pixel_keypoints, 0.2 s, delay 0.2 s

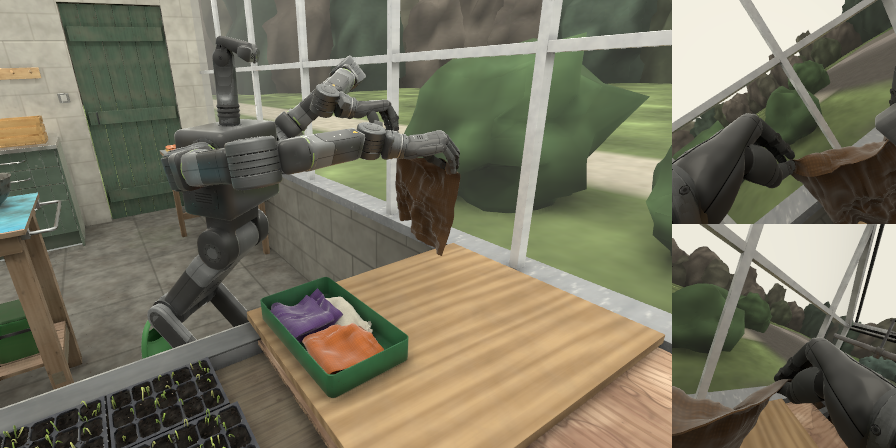R 285 -148 996, 67 58 46, 74 -55 -40, 0, tips 14 39 125, 21 51 126, 3 49 126, -12 47 122, -28 49 109. L 170 -265 1156, 61 71 34, -76 65 -1, 0, tips 15 -34 124, 22 -48 125, 4 -46 125, -12 -47 122, -28 -49 109. Base. Camera 1379, -4 -93 -36

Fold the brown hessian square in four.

R587354496609411494616404497t503520492i499487495m501494497r500500500l500501500 L530322512550376510556369511t502484495i498510495m500503498r500499500l500499500 B500500500
